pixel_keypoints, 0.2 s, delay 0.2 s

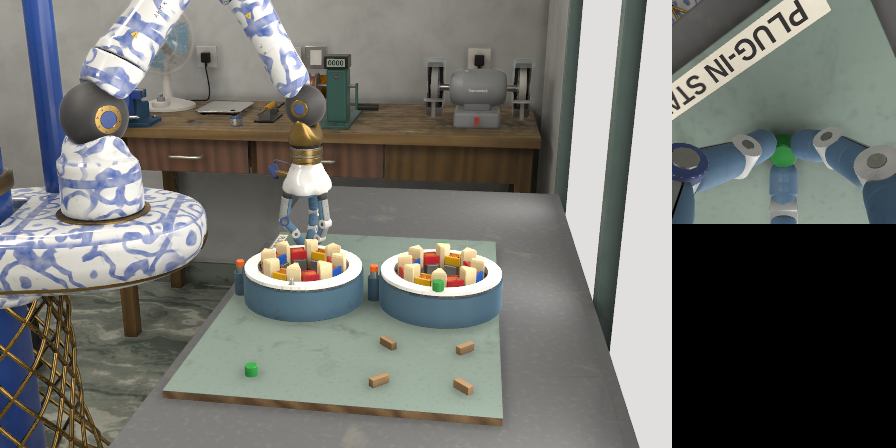R -52 27 1524, 1 95 31, 96 -10 27, 12, tips 0 -14 147, 11 7 147, -12 7 146. Base. Camera 528, -1 -95 -31

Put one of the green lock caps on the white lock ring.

R470387481467482482477480480t500508497i491494495m508496496 B500500500
